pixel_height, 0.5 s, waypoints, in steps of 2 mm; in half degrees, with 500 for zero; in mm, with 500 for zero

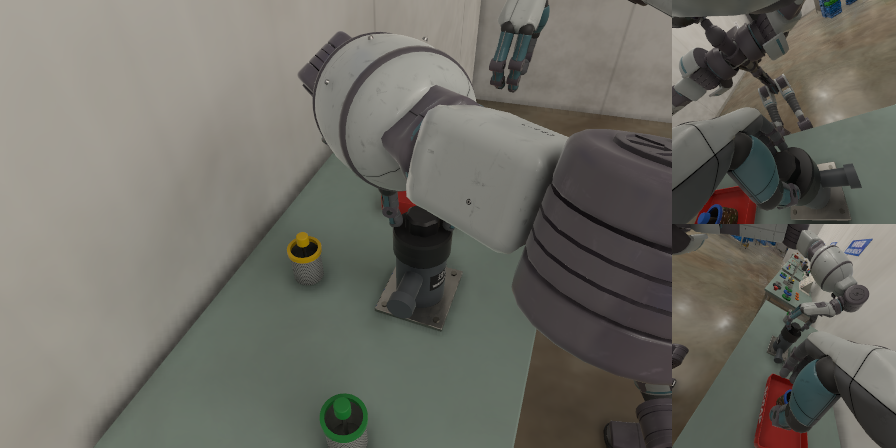R 302 403 850, 0 100 0, -57 0 -82, 50, tips 21 23 153, 30 93 155, 5 93 154. L 92 487 558, -1 100 -2, -99 0 11, 60, tips 22 -18 153, 30 -99 155, 5 -97 154. Camera 1448, -6 66 75, 100 9 0

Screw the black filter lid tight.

R515072522500500500501t500500500m500500500 L423215480501371501501t499500500i500501500m500500500
